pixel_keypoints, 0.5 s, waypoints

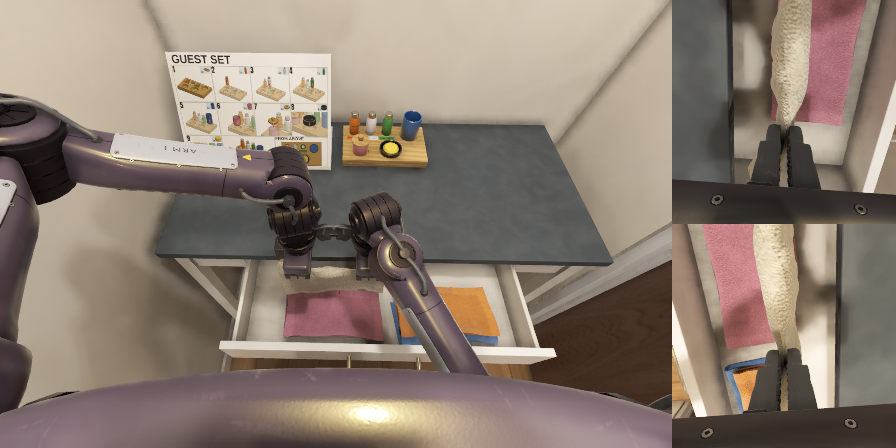R 63 100 670, 0 54 84, 2 -84 54, 5. L -70 97 673, 0 54 84, -3 84 -54, 6. Base. Head 0 57. Camera 1487, 0 -54 -84

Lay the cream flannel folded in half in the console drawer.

R530518554527567544526548548 L463516555469565545470546549 B500500500 E500500
